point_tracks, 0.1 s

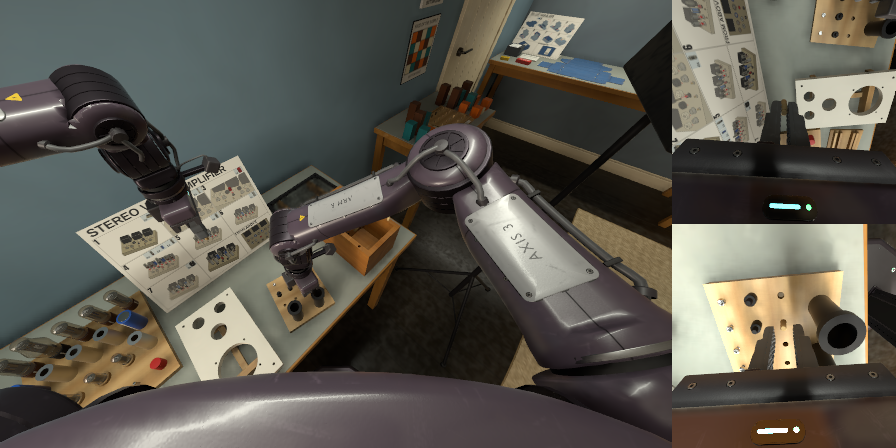R -91 184 654, 0 62 79, 55 66 -52, 21. L -306 17 508, 0 61 79, 55 66 -51, 7. Base. Head 0 52. Camera 1509, 0 -61 -79
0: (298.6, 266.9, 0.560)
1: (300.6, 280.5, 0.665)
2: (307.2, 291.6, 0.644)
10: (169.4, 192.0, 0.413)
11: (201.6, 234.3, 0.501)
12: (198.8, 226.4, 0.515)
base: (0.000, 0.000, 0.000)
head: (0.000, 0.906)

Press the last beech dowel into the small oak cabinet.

0: (299.2, 268.8, 0.570)
1: (301.1, 282.0, 0.674)
2: (307.7, 293.0, 0.654)
10: (169.4, 192.0, 0.413)
11: (201.3, 233.3, 0.503)
12: (199.2, 227.3, 0.513)
head: (-0.003, 0.905)
